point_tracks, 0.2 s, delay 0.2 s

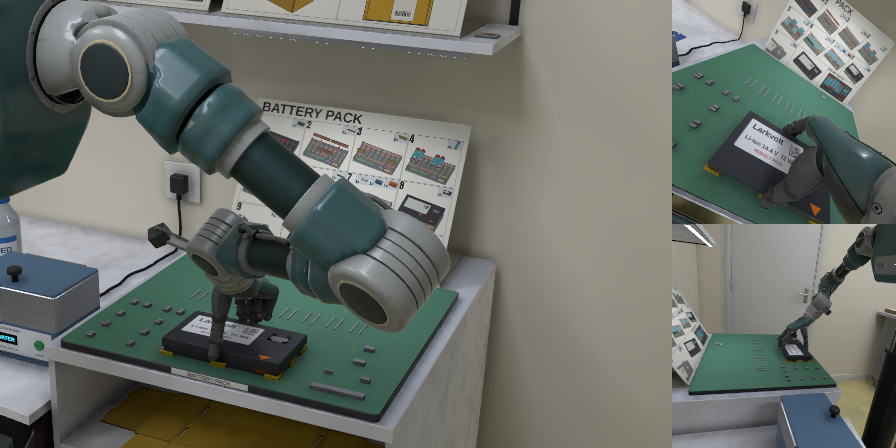R -152 161 1398, -15 90 41, 35 -34 87, 96, tips 15 -9 124, 24 105 125, 6 104 125, -10 43 56, -22 42 51. Base. Camera 677, 4 -94 -34
0: (240.0, 261.0, 1.349)
1: (212.3, 351.6, 1.348)
2: (248.0, 316.7, 1.449)
3: (0.015, -0.009, 0.124)
4: (0.024, 0.105, 0.125)
5: (0.006, 0.104, 0.125)
6: (-0.010, 0.043, 0.056)
7: (-0.022, 0.042, 0.051)
base: (0.000, 0.000, 0.000)

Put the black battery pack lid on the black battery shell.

0: (239.7, 262.9, 1.351)
1: (214.2, 351.5, 1.355)
2: (245.9, 320.2, 1.445)
3: (0.016, 0.021, 0.127)
4: (0.023, 0.090, 0.129)
5: (0.006, 0.090, 0.126)
6: (-0.011, 0.043, 0.055)
